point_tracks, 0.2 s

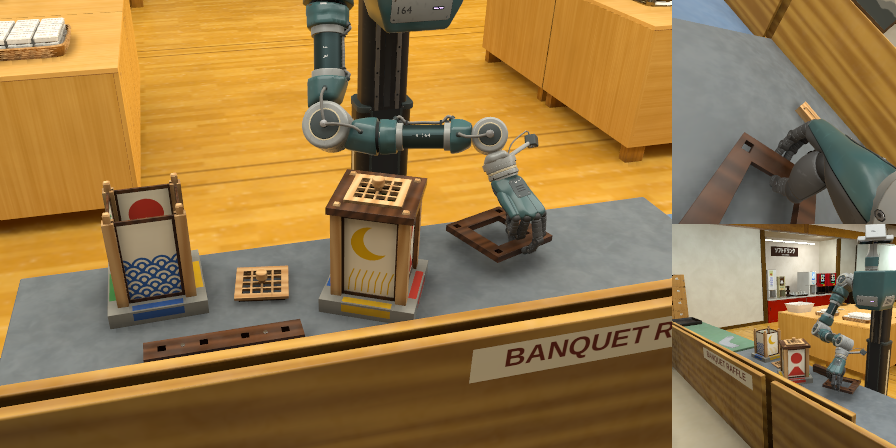R 371 37 1386, 1 87 49, 53 41 -74, 26, tips 14 22 124, 24 63 126, 6 63 125, -10 41 56, -22 41 51. Base. Camera 800, 0 -86 -51
0: (528.8, 187.6, 1.327)
1: (513.2, 237.0, 1.403)
2: (529.9, 246.7, 1.369)
3: (0.014, 0.022, 0.124)
4: (0.024, 0.063, 0.126)
5: (0.006, 0.063, 0.125)
6: (-0.010, 0.041, 0.056)
7: (-0.022, 0.041, 0.051)
base: (0.000, 0.000, 0.000)

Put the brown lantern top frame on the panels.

0: (529.3, 186.2, 1.325)
1: (516.2, 237.1, 1.395)
2: (527.6, 243.8, 1.372)
3: (0.018, 0.048, 0.117)
4: (0.022, 0.050, 0.122)
5: (0.006, 0.053, 0.121)
6: (-0.010, 0.043, 0.055)
7: (-0.021, 0.041, 0.051)
